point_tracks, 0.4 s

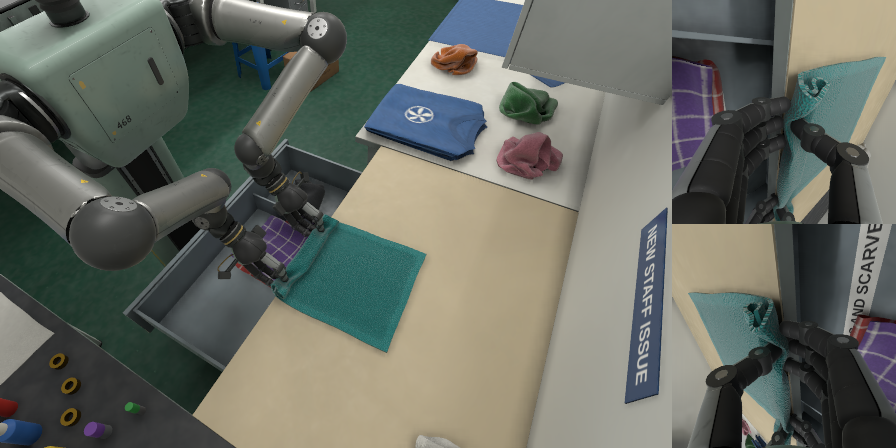R -138 132 896, 62 67 41, -62 9 78, 5, tips 0 -11 143, 23 5 144, 0 12 147, -23 5 144. L -54 11 980, 59 70 41, 64 -10 -76, 5, tips 0 16 143, 23 -3 144, 0 -7 146, -23 -3 144. Base. Camera 1592, -4 -59 -81
0: (244.9, 244.9, 0.846)
1: (282.2, 275.8, 0.886)
2: (277.3, 275.6, 0.905)
3: (0.000, -0.011, 0.143)
4: (0.023, 0.005, 0.144)
5: (0.000, 0.012, 0.147)
6: (-0.023, 0.005, 0.144)
10: (287.1, 195.1, 0.931)
11: (318.1, 226.8, 0.970)
12: (312.5, 227.6, 0.990)
13: (0.000, 0.016, 0.143)
14: (0.023, -0.003, 0.144)
15: (0.000, -0.007, 0.146)
16: (-0.023, -0.003, 0.144)
base: (0.000, 0.000, 0.000)

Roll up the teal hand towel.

0: (244.5, 244.4, 0.843)
1: (281.4, 275.4, 0.885)
2: (277.4, 275.2, 0.900)
3: (0.000, 0.009, 0.132)
4: (0.023, 0.000, 0.141)
5: (0.000, -0.003, 0.141)
6: (-0.023, -0.002, 0.141)
10: (286.6, 194.2, 0.930)
11: (317.2, 225.9, 0.970)
12: (312.9, 226.7, 0.985)
13: (0.000, -0.003, 0.134)
14: (0.023, 0.001, 0.141)
15: (0.000, 0.004, 0.141)
16: (-0.023, 0.004, 0.141)
